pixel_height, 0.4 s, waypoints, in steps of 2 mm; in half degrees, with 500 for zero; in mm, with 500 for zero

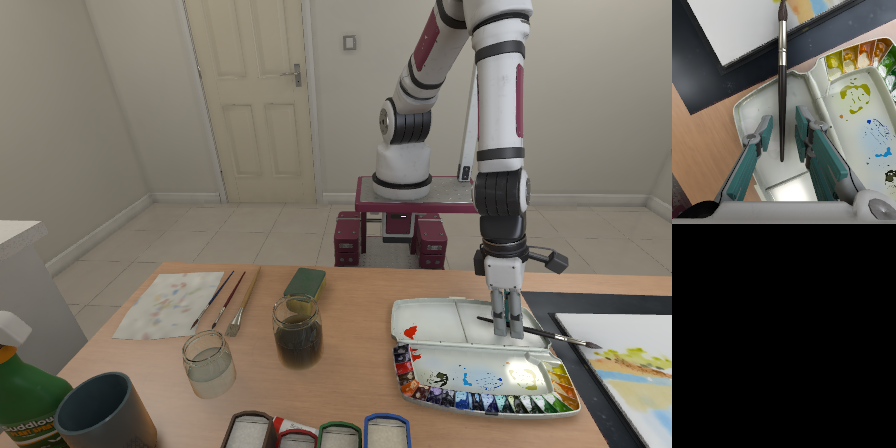R 293 452 436, 21 97 -12, -51 0 -86, 29. Camera 1218, -2 49 87, 100 4 0

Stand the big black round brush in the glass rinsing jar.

R509318384500500500471
